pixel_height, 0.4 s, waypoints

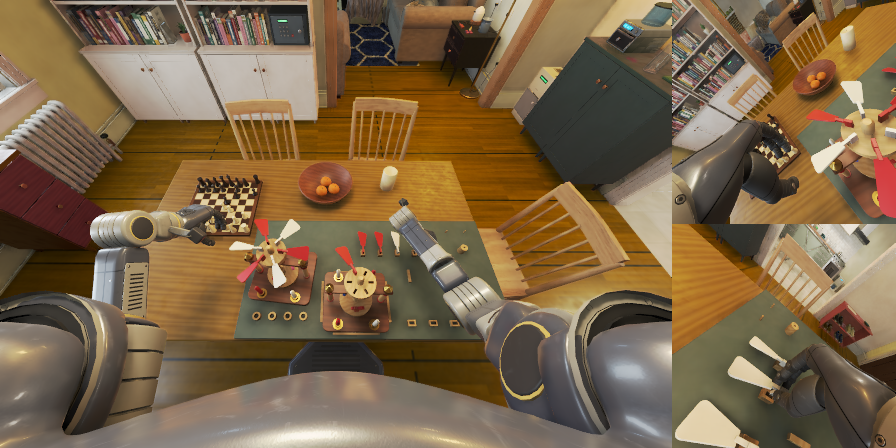R 323 792 389, 0 100 -2, 100 0 1, 1, tips 15 37 124, 25 52 126, 7 54 125, -10 42 57, -22 42 51. L -340 553 311, 0 100 0, -18 0 -98, 36, tips 15 -21 125, 24 -72 126, 6 -72 125, -10 -40 66, -21 -39 60. Base. Head 0 58. Camera 871, 0 85 53, 100 0 0

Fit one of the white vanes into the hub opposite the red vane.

R418244092498489501499t502516494i497491496m499492496r500500500l501499500 L215233318500500500501t500500500i500500500m500500500l499500500
